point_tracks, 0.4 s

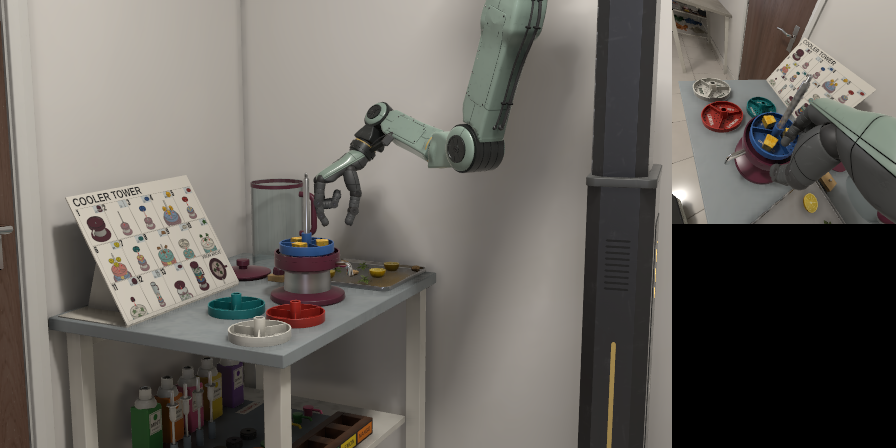R 2 -13 2189, 4 100 -3, -99 3 -16, 21, tips 19 28 148, 20 84 150, 8 52 89, -13 49 80. Camera 548, -1 -98 -17
0: (333.9, 166.1, 2.192)
1: (344.5, 217.3, 2.192)
2: (327.1, 217.9, 2.186)
3: (0.019, 0.028, 0.148)
4: (0.020, 0.084, 0.150)
5: (0.008, 0.052, 0.089)
6: (-0.013, 0.049, 0.080)

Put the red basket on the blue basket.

0: (338.8, 174.9, 2.118)
1: (346.4, 228.2, 2.104)
2: (328.1, 227.9, 2.109)
4: (0.019, 0.085, 0.150)
6: (-0.013, 0.048, 0.079)
